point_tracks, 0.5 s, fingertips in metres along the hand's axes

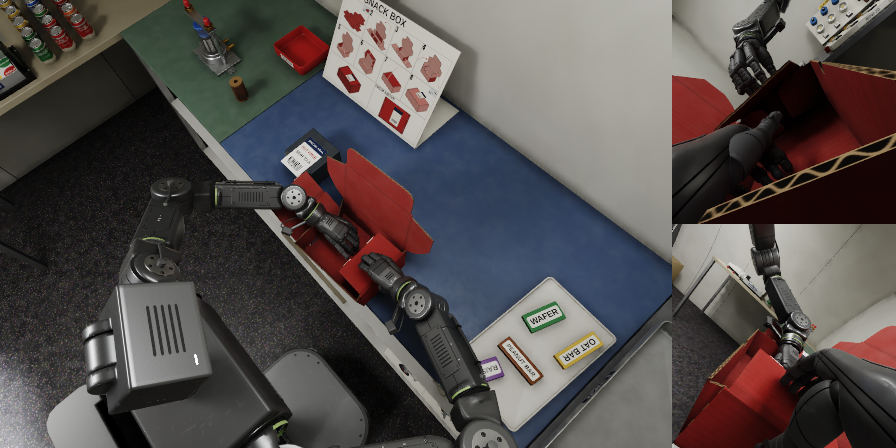R 89 127 1092, -14 13 98, -64 -77 1, 61, tips 13 2 105, 18 76 105, 3 75 104, -10 76 103, -23 78 91. L 26 67 1218, 40 58 71, -74 -25 62, 0, tips 46 -87 62, 18 -61 105, 3 -62 104, -11 -57 103, -29 -49 92. Base. Camera 1979, -12 -43 -90
0: (384.1, 274.5, 0.974)
1: (382.3, 288.6, 1.091)
2: (360.9, 262.7, 1.092)
3 thumb: (0.013, 0.002, 0.105)
4 index: (0.018, 0.076, 0.105)
5 middle: (0.003, 0.075, 0.104)
6 ring: (-0.010, 0.076, 0.103)
7 little: (-0.023, 0.078, 0.091)
10: (326.2, 221.7, 1.133)
11: (341.8, 246.7, 1.224)
12: (347.3, 248.7, 1.212)
13 thumb: (0.046, -0.087, 0.062)
14 index: (0.018, -0.061, 0.105)
15 middle: (0.003, -0.062, 0.104)
16 ring: (-0.011, -0.057, 0.103)
17 little: (-0.029, -0.049, 0.092)
base: (0.000, 0.000, 0.000)

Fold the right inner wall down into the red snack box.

0: (382.1, 274.1, 0.987)
1: (381.0, 288.3, 1.104)
2: (359.5, 262.4, 1.105)
3 thumb: (0.012, 0.002, 0.104)
4 index: (0.018, 0.077, 0.105)
5 middle: (0.004, 0.077, 0.105)
10: (325.2, 222.7, 1.145)
11: (341.8, 248.5, 1.232)
12: (347.3, 250.3, 1.219)
16 ring: (-0.010, -0.043, 0.100)
